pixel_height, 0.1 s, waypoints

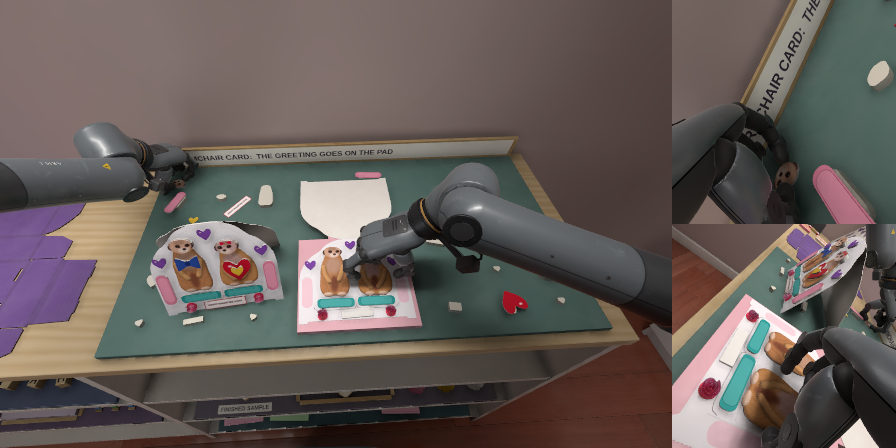R 73 514 306, -2 100 0, -100 -2 7, 37, tips 18 10 114, 27 83 115, 6 44 75, -13 40 66. L -372 541 566, -20 97 13, -42 3 -91, 10, tips 17 -27 108, 25 -63 109, 6 -45 65, -13 -42 58. Base. Camera 554, 0 77 63, 100 0 0

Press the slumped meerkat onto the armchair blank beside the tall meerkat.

R373276029500499501501t500500500i500501501m500500499r500500499 L178182012500501500490t501496498i500505498m500500500r500501500 B500500500
